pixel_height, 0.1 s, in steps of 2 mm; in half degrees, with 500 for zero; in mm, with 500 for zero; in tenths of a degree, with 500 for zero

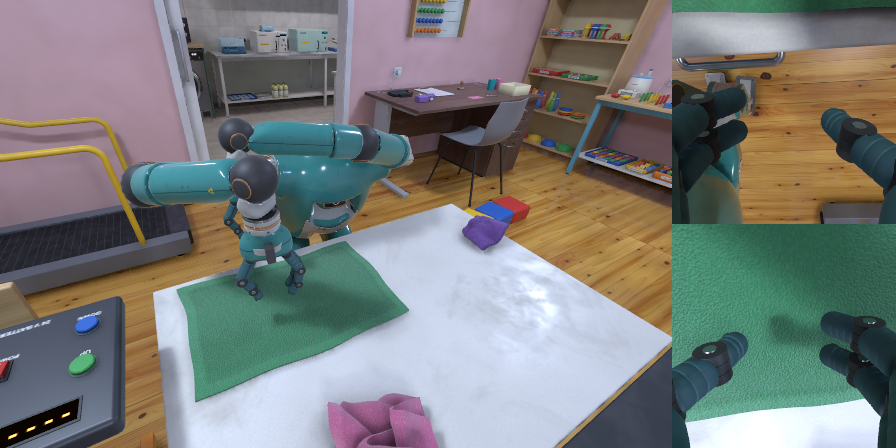R -106 449 447, 5 100 2, 93 -5 37, 46, tips 0 -32 146, 12 31 147, -12 31 147. L -185 449 641, 4 100 2, -93 5 -37, 47, tips 0 33 145, 12 -31 147, -12 -32 147. Base. Camera 1279, 2 55 83, 100 -3 0

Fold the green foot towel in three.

R273287415500500500501t500500500i500500500m500501500 L254229415500500500499t500500500i500500500m500500500 B509467508
